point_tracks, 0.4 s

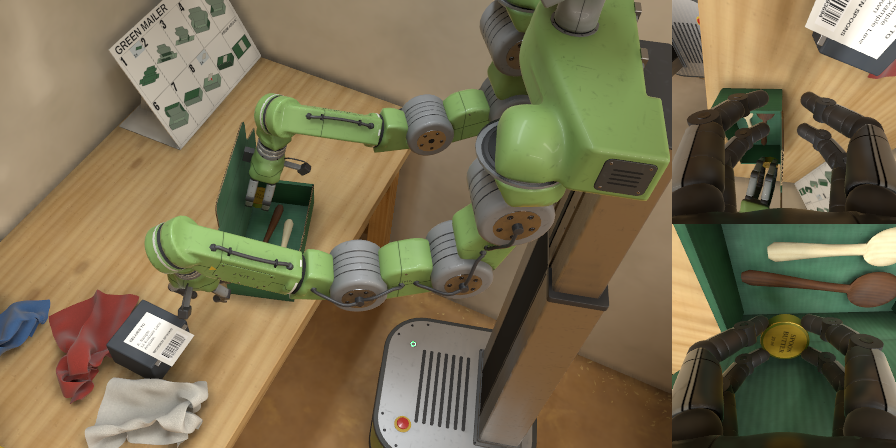R -169 -66 1541, -23 58 78, -14 78 -61, 30, tips 19 -22 147, 18 24 146, -18 26 146, -18 -24 146. L -247 120 1317, 2 35 94, -99 -13 6, 30, tips 18 23 146, 18 -23 147, -18 -23 146, -18 22 147. Base. Camera 2113, 2 -61 -79
0: (267.5, 158.5, 1.447)
1: (261.6, 185.1, 1.557)
2: (257.1, 201.9, 1.526)
3: (0.019, -0.022, 0.147)
4: (0.018, 0.024, 0.146)
5: (-0.018, 0.026, 0.146)
6: (-0.018, -0.024, 0.146)
10: (192.4, 267.8, 1.204)
11: (192.9, 284.0, 1.318)
12: (218.4, 287.5, 1.315)
13: (0.018, 0.023, 0.146)
14: (0.018, -0.023, 0.147)
15: (-0.018, -0.023, 0.146)
16: (-0.018, 0.022, 0.147)
base: (0.000, 0.000, 0.000)

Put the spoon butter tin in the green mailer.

0: (267.6, 165.9, 1.465)
1: (261.1, 194.2, 1.570)
2: (257.9, 205.9, 1.549)
3: (0.018, -0.012, 0.143)
4: (0.018, 0.012, 0.142)
5: (-0.018, 0.010, 0.142)
6: (-0.018, -0.010, 0.142)
10: (192.6, 267.7, 1.204)
11: (192.9, 284.0, 1.318)
12: (218.7, 287.5, 1.315)
14: (0.018, -0.023, 0.146)
16: (-0.018, 0.023, 0.147)
